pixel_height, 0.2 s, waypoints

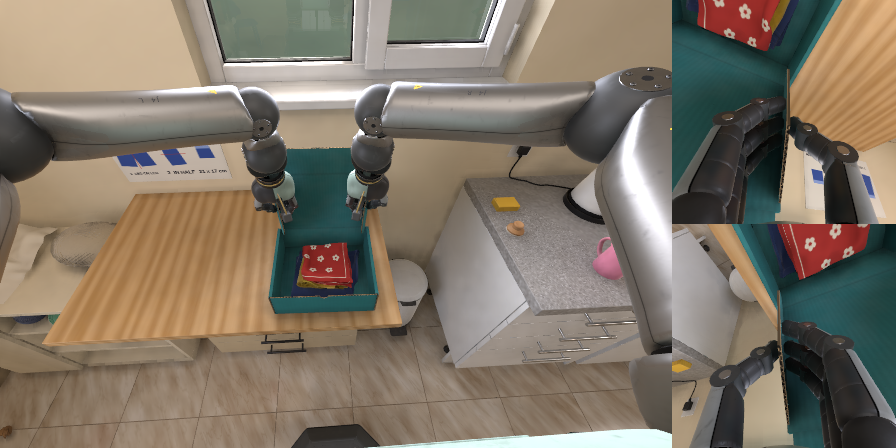R 76 497 509, 5 93 36, -97 -5 25, 0, tips 0 -10 145, 23 6 147, 0 7 146, -23 6 147. L -148 499 499, -10 94 34, -93 4 -37, 0, tips 0 10 144, 23 -6 146, 0 -6 146, -23 -6 146. Base. Camera 769, 0 75 66, 100 0 0

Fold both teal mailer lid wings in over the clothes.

R365204269501500500500t500511495i500495499m500498499r500493497 L277207267502500500500t500491496i500503499m500504499r500504498 B500500500
